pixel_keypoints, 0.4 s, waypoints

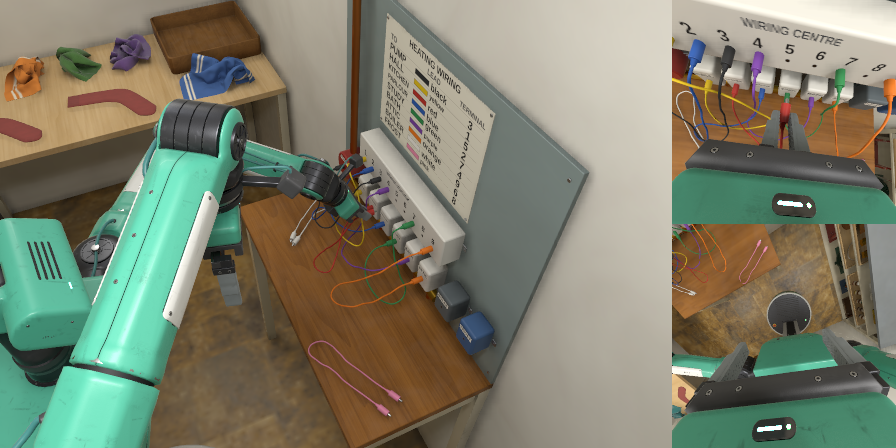R -139 48 734, 0 67 74, 16 73 -66, 110. L 70 -28 1392, 56 34 75, 41 68 -61, 14. Base. Camera 2110, -1 -67 -74

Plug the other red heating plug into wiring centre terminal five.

R380457500 L512450508540480510536472504 B500500500
